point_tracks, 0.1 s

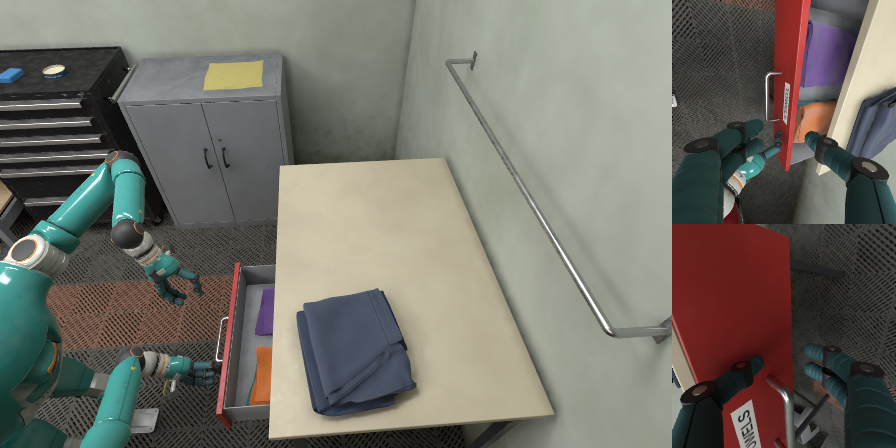R -349 435 1094, 72 37 58, -68 53 51, 44, tips 0 -31 146, 12 30 147, -12 30 146. L -406 196 1048, 44 73 53, 90 -35 -27, 45, tips 0 32 145, 12 -30 147, -12 -30 147. Base. Camera 1802, 0 -67 -74
0: (173.9, 367.2, 1.024)
1: (220.0, 369.8, 1.078)
2: (208.6, 377.1, 1.110)
3: (0.000, -0.031, 0.146)
4: (0.012, 0.030, 0.147)
5: (-0.012, 0.030, 0.146)
10: (158.8, 264.8, 0.985)
11: (197.8, 290.4, 1.039)
12: (179.3, 297.3, 1.057)
13: (0.000, 0.032, 0.145)
14: (0.012, -0.030, 0.147)
15: (-0.012, -0.030, 0.147)
base: (0.000, 0.000, 0.000)

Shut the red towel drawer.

0: (184.4, 367.8, 1.031)
1: (231.0, 368.8, 1.078)
2: (219.8, 377.0, 1.115)
3: (0.000, -0.037, 0.147)
10: (159.0, 264.9, 0.985)
11: (197.8, 290.5, 1.040)
12: (179.5, 297.4, 1.057)
13: (0.000, 0.032, 0.146)
15: (-0.012, -0.031, 0.147)
